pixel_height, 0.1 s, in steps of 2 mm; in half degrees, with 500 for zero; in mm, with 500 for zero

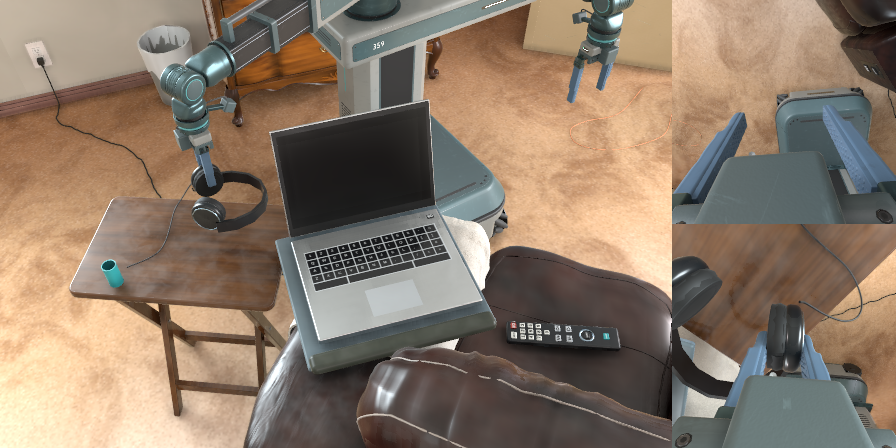R -326 968 1034, 0 100 0, -49 0 87, 30. L 549 967 1280, 0 100 0, -88 0 -48, 80. Camera 1734, -4 74 67, 100 5 0

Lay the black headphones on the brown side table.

R204177383500504500470 L585090383
